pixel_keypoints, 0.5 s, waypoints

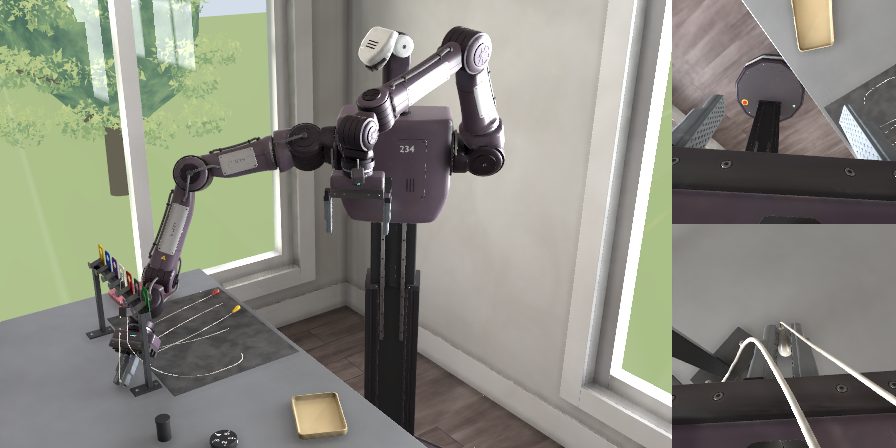R -520 379 1837, -21 85 -49, -96 -10 25, 12. L 46 7 1622, 1 93 37, -99 -4 10, 110. Camera 1049, 0 -93 -37

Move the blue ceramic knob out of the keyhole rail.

R303663500294733499279729500 L520424500490502500550505500
